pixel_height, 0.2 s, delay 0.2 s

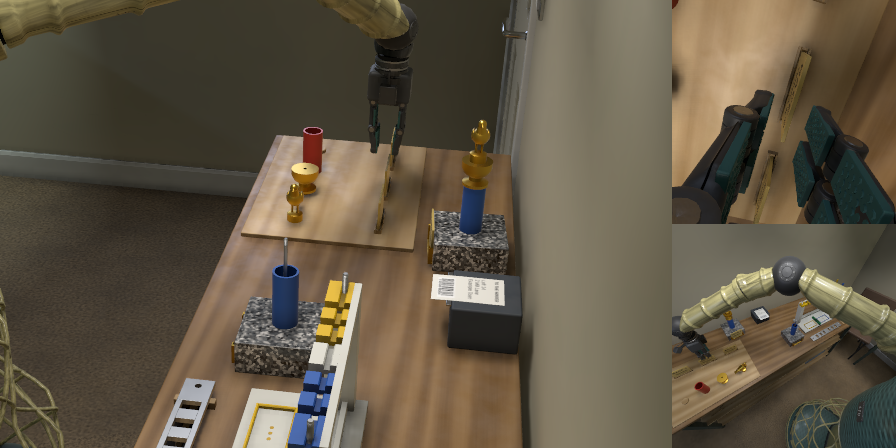R 127 827 1893, -1 100 -1, 99 1 -15, 28. Camera 940, 2 47 88, 100 -4 0

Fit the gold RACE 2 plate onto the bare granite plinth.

R387143104500500499500
